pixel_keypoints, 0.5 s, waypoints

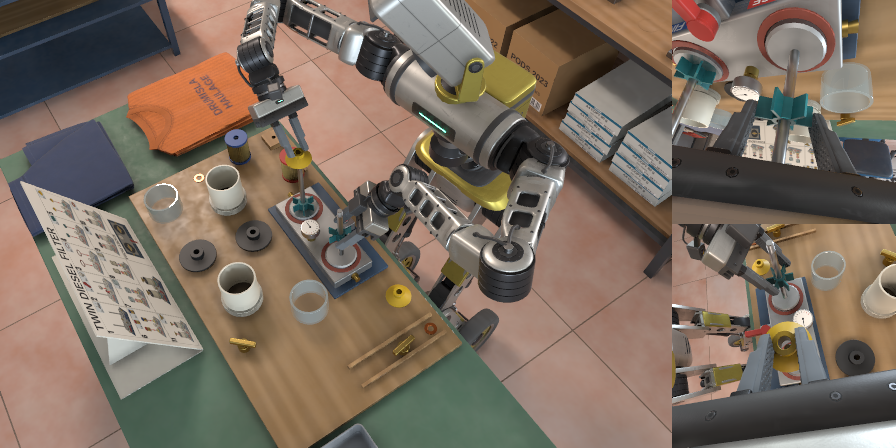R -84 -160 1324, 39 88 29, -83 47 -30, 24. L 12 17 1344, -62 47 62, 5 82 -57, 55. Base. Camera 1262, -2 -57 -82

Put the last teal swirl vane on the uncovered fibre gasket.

R437308499468381499452392500 L540497541505553540504514536 B500500500
